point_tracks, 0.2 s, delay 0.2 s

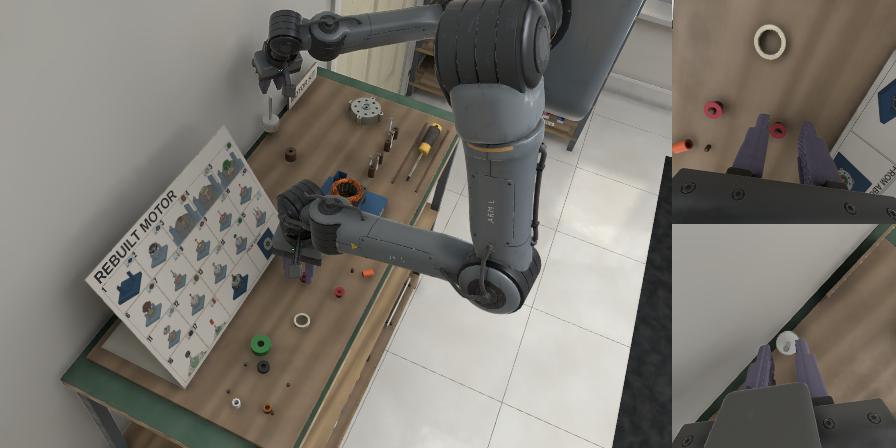R -149 -318 1423, -25 28 93, 88 -33 34, 25. L -72 97 1236, -6 63 78, -96 -24 12, 32. Base. Camera 1087, 6 -63 -78
0: (278.2, 55.3, 1.312)
1: (260.5, 85.8, 1.415)
2: (278.6, 80.8, 1.430)
10: (299.7, 234.7, 1.143)
11: (286.3, 268.6, 1.239)
12: (311.4, 275.1, 1.233)
base: (0.000, 0.000, 0.000)

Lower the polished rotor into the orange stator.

0: (277.5, 53.5, 1.315)
1: (259.0, 83.8, 1.418)
2: (276.9, 78.6, 1.434)
10: (299.8, 234.8, 1.143)
11: (286.3, 268.8, 1.239)
12: (311.5, 275.2, 1.233)
